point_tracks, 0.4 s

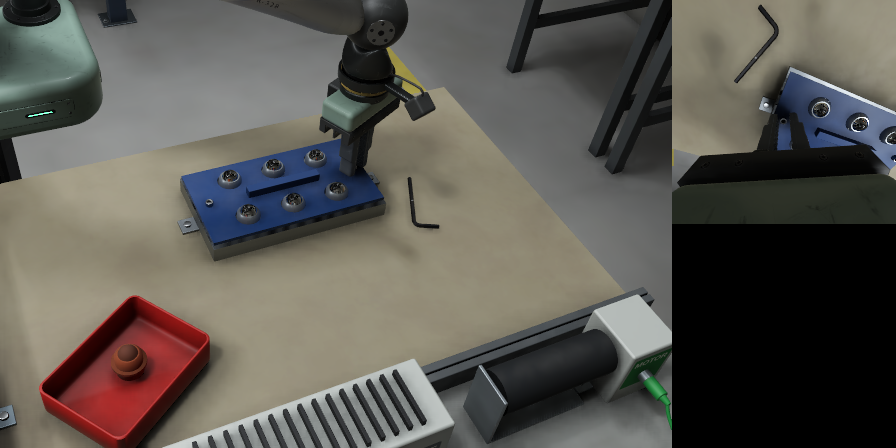R 24 -84 1073, -9 69 71, -62 52 -59, 16. Camera 751, 9 -69 -71
0: (363.1, 87.9, 0.988)
1: (360.6, 154.2, 1.084)
2: (344.7, 166.7, 1.063)

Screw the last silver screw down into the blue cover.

0: (363.3, 87.7, 0.988)
1: (358.4, 157.6, 1.079)
2: (347.2, 163.0, 1.069)
